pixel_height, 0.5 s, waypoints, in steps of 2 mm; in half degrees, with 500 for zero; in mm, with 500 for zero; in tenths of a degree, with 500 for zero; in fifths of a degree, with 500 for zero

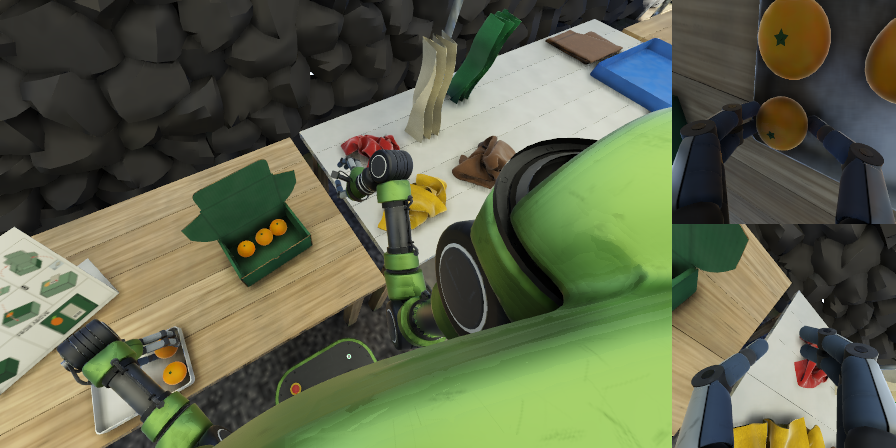R 17 648 539, -38 55 74, 32 -68 67, 34, tips 0 -26 146, 12 25 146, -12 25 147. L -473 836 80, 32 92 23, -75 40 -53, 49, tips 0 32 145, 12 -34 147, -12 -35 147. Base. Head -29 60. Camera 1669, 0 87 50, 100 0 0

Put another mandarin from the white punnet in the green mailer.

R340174510500500500501t500500500i500500501m500500500 L154347435500500500484t500491498i500508499m500509498
